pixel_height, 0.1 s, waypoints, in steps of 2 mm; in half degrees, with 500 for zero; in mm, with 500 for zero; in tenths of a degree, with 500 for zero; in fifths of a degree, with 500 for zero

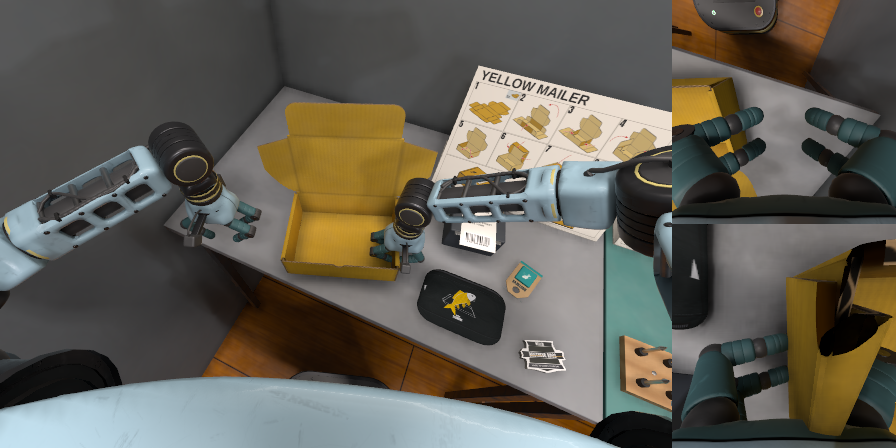R 145 660 305, 0 100 0, -99 0 12, 3, tips 19 -2 106, 19 18 107, -19 18 108, -19 -1 106. L -214 531 298, 0 100 0, -99 0 13, 36, tips 19 26 110, 19 -26 110, -19 -26 111, -19 26 111. Base. Head 6 59. Camera 1467, 0 86 51, 100 0 0

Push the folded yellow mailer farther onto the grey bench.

R396256403500502498497t500507493i500485488m500484487r500511489 L228231468500501499501t500502500i500500500m500500501r500501500 B500500500 E501500
